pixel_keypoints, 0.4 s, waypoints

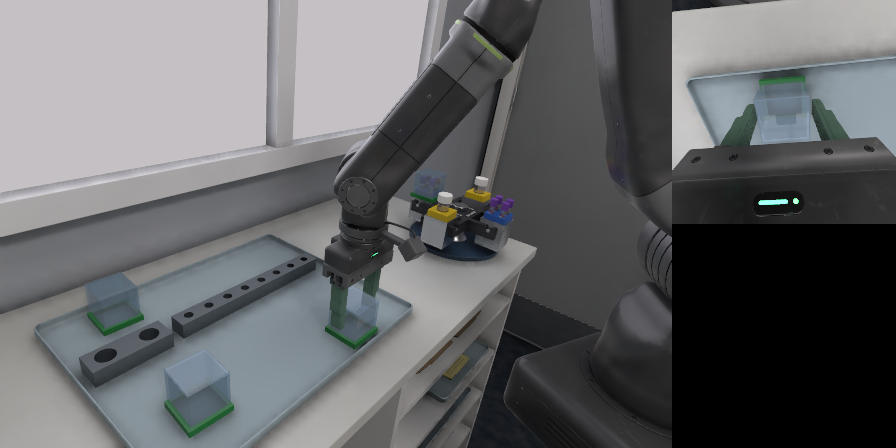R 28 132 668, -8 90 42, -65 27 -71, 66. Base. Camera 1264, 8 -90 -42

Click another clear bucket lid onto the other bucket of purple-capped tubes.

R525522500529612488504638512 B500500500
